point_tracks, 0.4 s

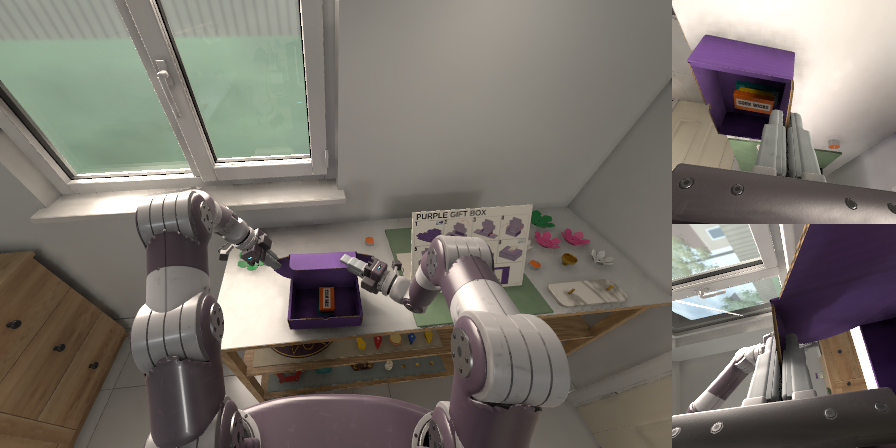R 29 112 769, -83 -37 41, -1 75 66, 7. L -190 126 815, 49 60 63, -6 -70 71, 6. Base. Camera 829, 0 -72 -69
0: (380.7, 278.7, 0.719)
1: (344.7, 257.3, 0.760)
2: (344.5, 263.1, 0.777)
10: (248.8, 241.6, 0.739)
11: (275.7, 259.3, 0.824)
12: (274.9, 265.9, 0.806)
base: (0.000, 0.000, 0.000)

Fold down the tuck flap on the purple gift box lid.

0: (378.4, 285.3, 0.755)
1: (345.0, 261.5, 0.772)
2: (344.5, 263.3, 0.791)
10: (248.8, 241.3, 0.741)
11: (275.7, 260.0, 0.823)
12: (275.1, 265.0, 0.808)
